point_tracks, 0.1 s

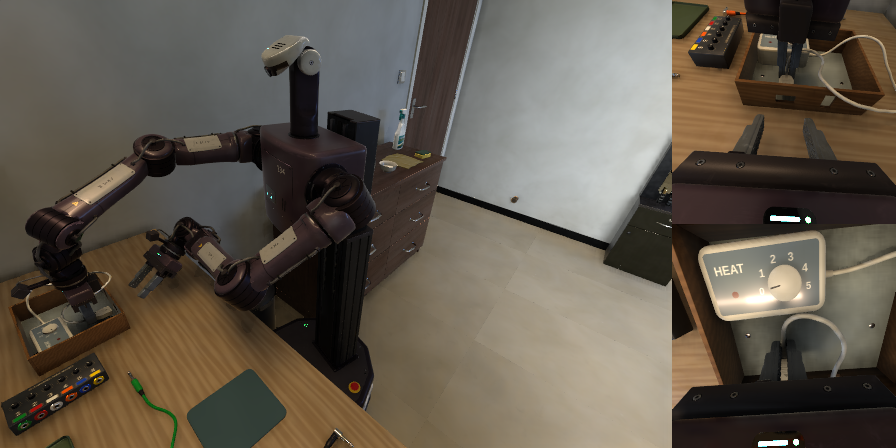R -642 243 818, -6 85 52, -76 -37 54, 7. L -559 183 891, -57 78 -25, -76 -38 53, 50. Base. Camera 1462, 6 -86 -51
0: (71.4, 281.2, 0.756)
1: (90.5, 318.9, 0.811)
2: (87.0, 313.4, 0.825)
10: (167.7, 253.4, 0.922)
11: (132.8, 281.6, 0.910)
12: (143.2, 293.6, 0.873)
base: (0.000, 0.000, 0.000)

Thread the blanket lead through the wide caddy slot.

0: (71.8, 281.0, 0.757)
1: (90.5, 318.0, 0.813)
2: (87.9, 313.8, 0.824)
10: (167.7, 253.5, 0.922)
11: (132.8, 281.7, 0.910)
12: (143.2, 293.8, 0.873)
